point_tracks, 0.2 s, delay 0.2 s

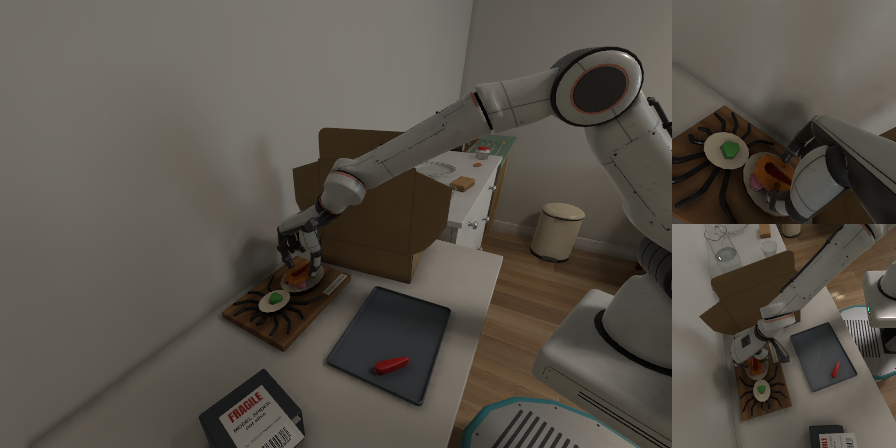R -93 114 822, 2 88 47, -83 -25 49, 31, tips 21 31 177, 22 103 178, 9 64 89, -15 61 79, -31 59 72. Camera 549, -3 -89 -46
0: (296.7, 226.3, 0.766)
1: (307.6, 269.0, 0.809)
2: (292.7, 263.0, 0.835)
3: (0.021, 0.031, 0.177)
4: (0.022, 0.103, 0.178)
5: (0.009, 0.064, 0.089)
6: (-0.015, 0.061, 0.079)
7: (-0.031, 0.059, 0.072)

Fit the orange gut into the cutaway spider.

0: (296.8, 226.4, 0.766)
1: (308.5, 269.4, 0.808)
2: (292.0, 262.7, 0.836)
3: (0.021, 0.027, 0.177)
4: (0.022, 0.108, 0.178)
7: (-0.030, 0.059, 0.073)
